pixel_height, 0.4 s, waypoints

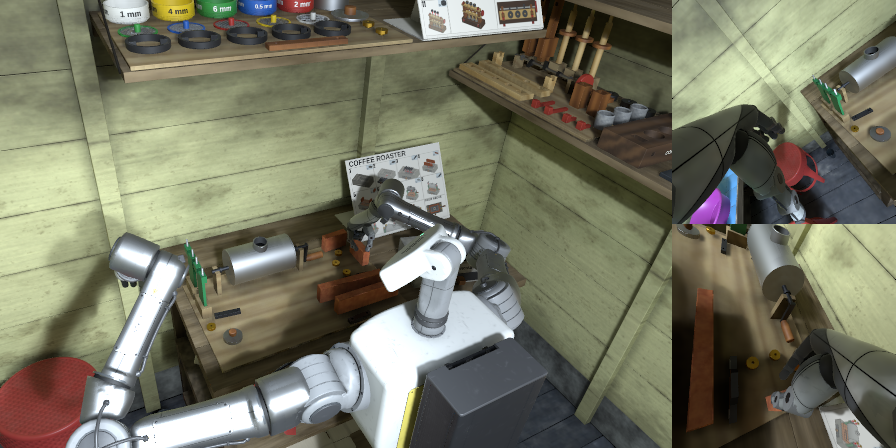R 160 1107 1439, 17 98 -6, -95 18 27, 11, tips 15 31 134, 17 69 135, 7 47 80, -11 43 71. L -381 881 917, 0 100 0, 48 0 -88, 104, tips 9 10 133, 25 -112 135, 7 -113 135, -11 -113 131. Base. Camera 1202, 4 58 82, 100 -7 0

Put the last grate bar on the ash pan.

R361251090497533493494t500507499i500494499m500500499r500501499 L143296321 B500500500
